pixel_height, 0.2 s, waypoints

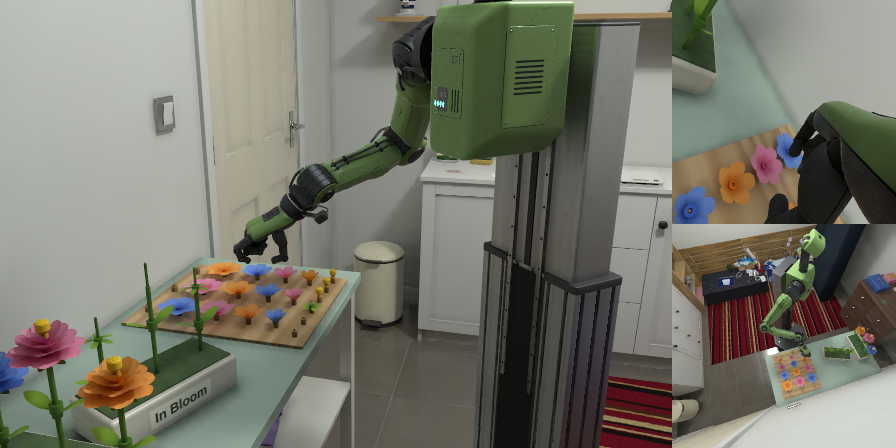R -171 491 1256, -16 97 19, -96 -11 -26, 27, tips 16 18 106, 16 77 108, 6 43 74, -10 40 66. Base. Camera 643, 0 30 95, 100 1 0

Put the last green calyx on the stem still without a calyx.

R268271128499492498500t500500500i500500500m500500500r500500500 B500500500
